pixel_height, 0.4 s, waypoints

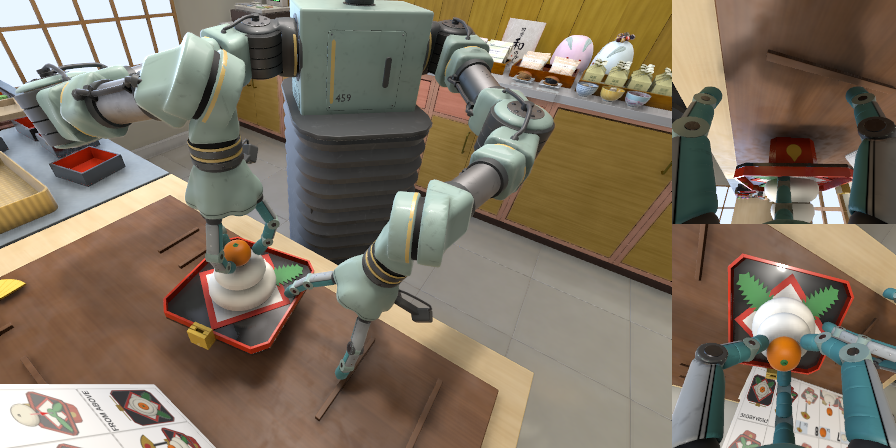R -130 349 357, 1 100 0, 77 -1 -64, 41, tips 0 -28 146, 26 15 146, -24 14 146. L 21 455 319, -36 92 13, 15 19 -97, 142, tips 0 82 147, 71 -41 147, -71 -42 146. Base. Camera 515, 3 63 78, 100 -5 0

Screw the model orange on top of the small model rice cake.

R236249167499433500513t500493500i503502500m494504500 L334317058500500499491t500500500m505503502 B500500499
